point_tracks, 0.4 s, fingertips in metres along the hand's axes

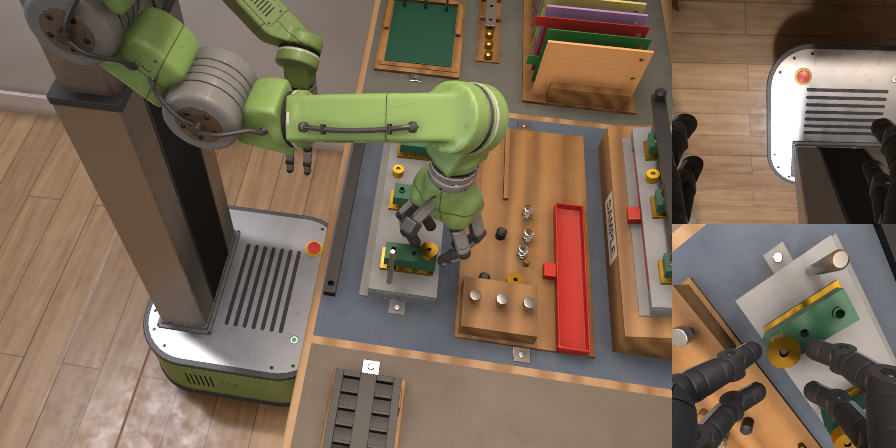R 144 24 949, 0 56 83, -76 -54 37, 32, tips 18 -24 147, 18 24 147, -18 23 146, -18 -23 146. L -66 -178 1438, 1 56 83, -16 82 -55, 126, tips 18 74 147, 18 -74 147, -18 -74 147, -18 74 147. Base. Camera 1692, -1 -56 -83
0: (447.4, 188.8, 0.850)
1: (450.8, 249.9, 0.939)
2: (421.2, 230.1, 0.958)
3 thumb: (0.018, -0.024, 0.147)
4 index: (0.018, 0.024, 0.147)
5 middle: (-0.018, 0.023, 0.146)
6 ring: (-0.018, -0.023, 0.146)
10: (301.7, 101.3, 1.339)
11: (297.7, 166.8, 1.398)
12: (310.6, 116.2, 1.479)
13 thumb: (0.018, 0.074, 0.147)
14 index: (0.018, -0.074, 0.147)
15 middle: (-0.018, -0.074, 0.147)
16 ring: (-0.018, 0.074, 0.147)
base: (0.000, 0.000, 0.000)

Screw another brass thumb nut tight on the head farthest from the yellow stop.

0: (435.5, 185.9, 0.852)
1: (440.0, 235.4, 0.952)
2: (411.6, 239.1, 0.949)
3 thumb: (0.019, -0.019, 0.147)
4 index: (0.018, 0.019, 0.147)
5 middle: (-0.018, 0.019, 0.147)
6 ring: (-0.018, -0.018, 0.146)
10: (301.6, 101.2, 1.339)
11: (297.6, 166.7, 1.398)
12: (310.5, 116.2, 1.479)
